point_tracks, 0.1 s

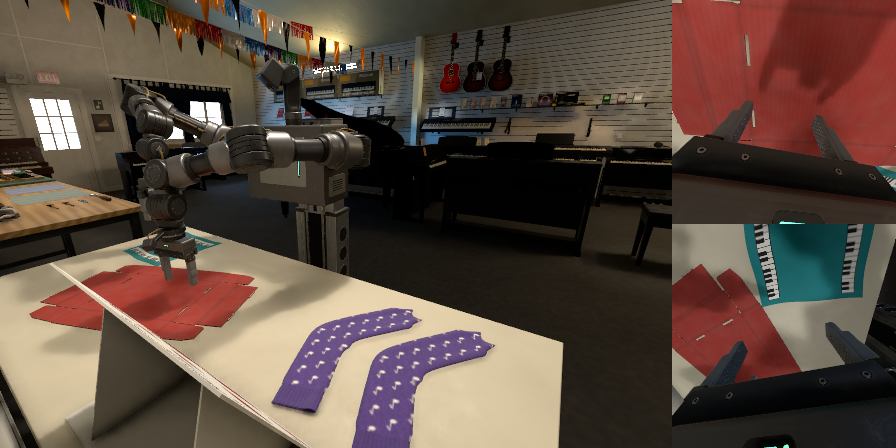R -579 -41 1060, 2 95 30, 46 -28 84, 110. L -433 151 875, 2 95 30, -92 -10 38, 83. Base. Camera 1254, -2 -95 -30
0: (156.8, 175.6, 1.023)
1: (145.0, 216.0, 1.005)
2: (180.6, 206.5, 1.114)
10: (172.0, 236.8, 0.839)
11: (166.6, 274.3, 0.895)
12: (193.6, 280.3, 0.856)
base: (0.000, 0.000, 0.000)

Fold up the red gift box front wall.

0: (156.9, 175.6, 1.023)
1: (145.1, 216.0, 1.005)
2: (180.7, 206.5, 1.114)
10: (170.1, 242.4, 0.837)
11: (163.0, 280.6, 0.886)
12: (192.7, 284.8, 0.860)
